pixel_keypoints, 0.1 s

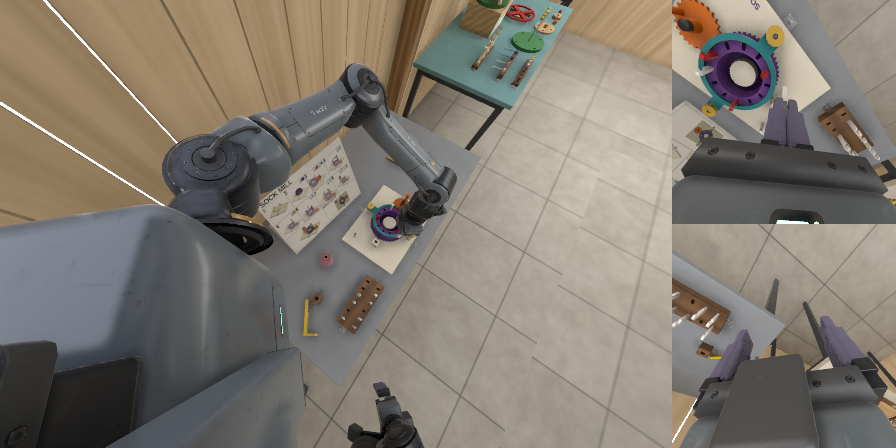R 126 491 594, 0 37 93, 17 91 -37, 94. L 245 24 816, 0 38 93, 0 93 -38, 5. Base. Head 80 68. Camera 954, 0 -37 -93

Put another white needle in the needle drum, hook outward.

R557807500541737500552815499 L581463523571489522569484517 B500500500 E500500
